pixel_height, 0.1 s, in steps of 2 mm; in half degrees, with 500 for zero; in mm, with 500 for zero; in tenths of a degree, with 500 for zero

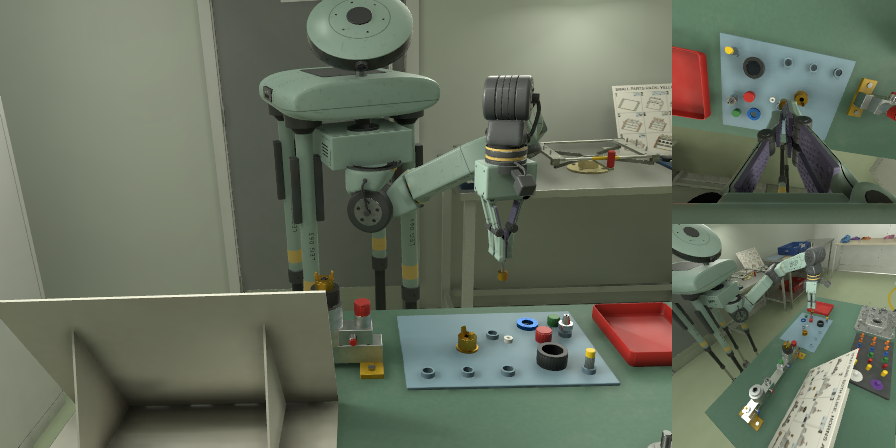R 259 372 935, 0 100 0, -99 0 -15, 4. Base. Camera 1425, -2 32 95, 100 5 0

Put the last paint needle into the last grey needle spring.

R467240534500498500496 B500500500
